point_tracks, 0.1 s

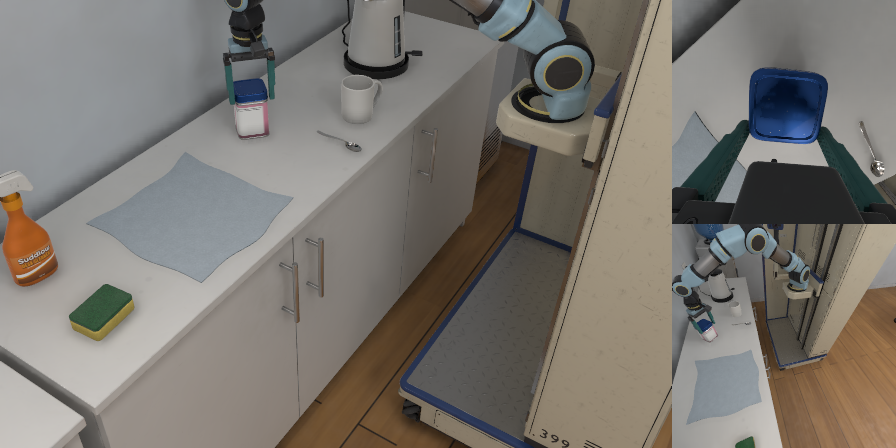R -192 -292 1652, -1 77 63, 96 -17 21, 80. Camera 934, 1 -77 -63
0: (247.1, 46.1, 1.576)
1: (229.0, 97.8, 1.641)
2: (272.3, 92.1, 1.662)

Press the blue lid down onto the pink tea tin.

0: (247.3, 43.4, 1.567)
1: (229.0, 95.4, 1.633)
2: (272.5, 89.8, 1.654)
